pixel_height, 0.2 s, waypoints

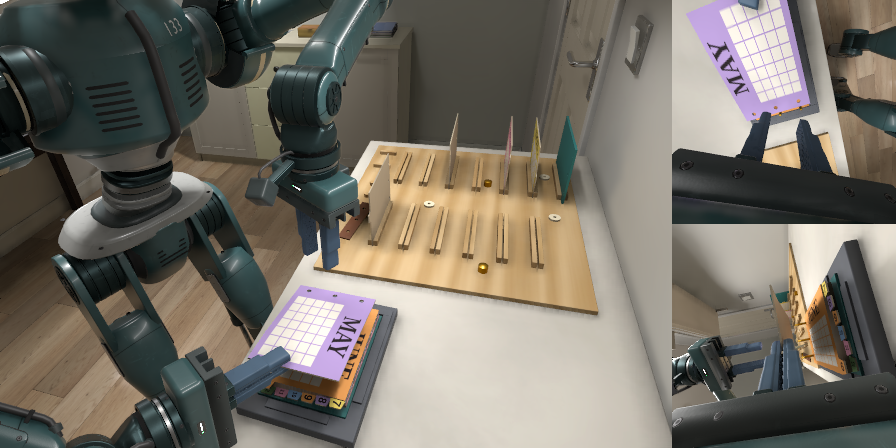R -92 426 351, 77 8 64, -3 100 -8, 2. L -42 368 480, 0 100 0, -65 0 76, 32. Base. Camera 521, -3 56 83, 100 6 0

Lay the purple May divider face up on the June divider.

R278359093500500500498 L319250154500500500500 B500500500
